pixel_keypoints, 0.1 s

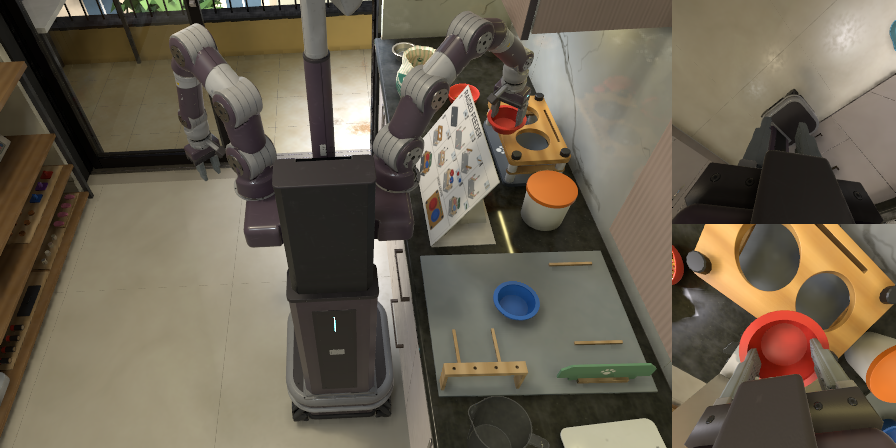R 529 -332 1642, 12 56 82, 76 48 -44, 72. L -392 -162 1653, 4 64 77, 75 -53 40, 36. Base. Camera 1260, -4 -64 -77

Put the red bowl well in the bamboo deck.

R674294500654330501683349498 L365378500 B503500500
